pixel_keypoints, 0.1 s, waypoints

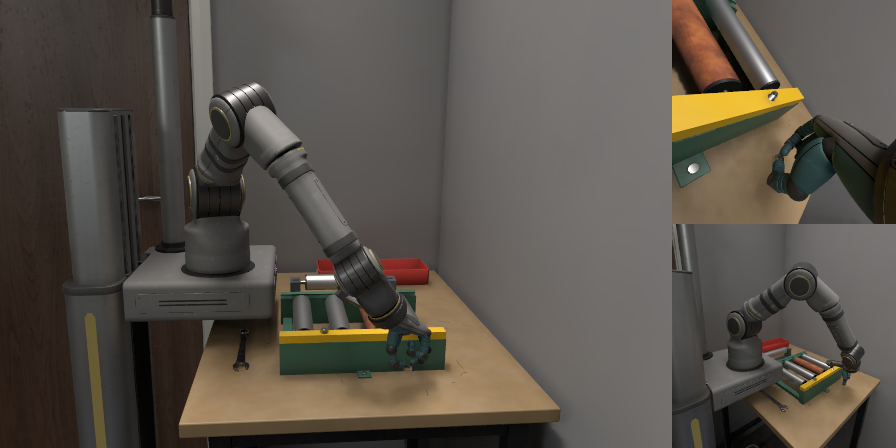R 125 247 924, -1 98 21, 92 -7 40, 4, tips 15 27 91, 15 48 92, 6 38 53. Base. Camera 465, 1 -98 -21

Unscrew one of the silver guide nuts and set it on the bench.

R573633506567733507575730505t501506497i502492496m500499501 B501500500
